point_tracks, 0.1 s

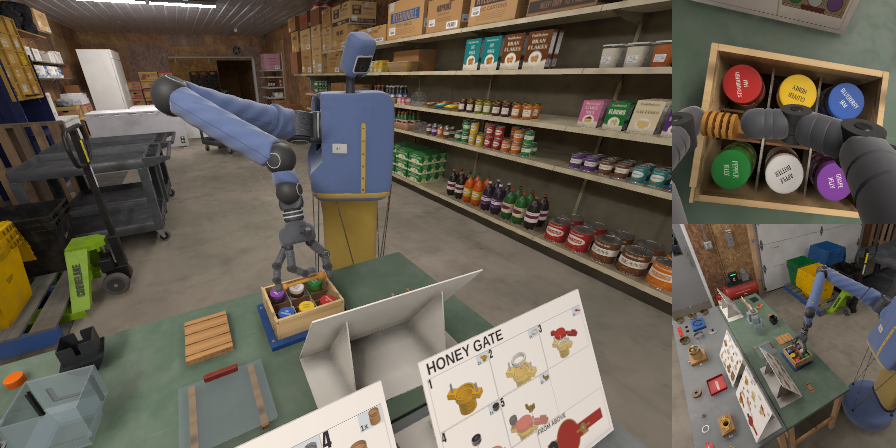R -91 163 918, 17 98 9, -86 20 -46, 86, tips 0 -79 177, 15 -19 145, -15 79 178. Base. Camera 1485, -2 -90 -44
0: (297.1, 238.4, 0.907)
1: (320.2, 272.7, 0.943)
2: (287.9, 282.6, 0.894)
3: (0.000, -0.079, 0.177)
4: (0.015, -0.019, 0.145)
5: (-0.015, 0.079, 0.178)
base: (0.000, 0.000, 0.000)

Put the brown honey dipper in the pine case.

0: (291.2, 242.5, 0.910)
1: (312.1, 277.4, 0.942)
2: (284.2, 285.8, 0.901)
3: (0.000, -0.071, 0.178)
4: (0.015, -0.019, 0.146)
5: (-0.015, 0.065, 0.181)
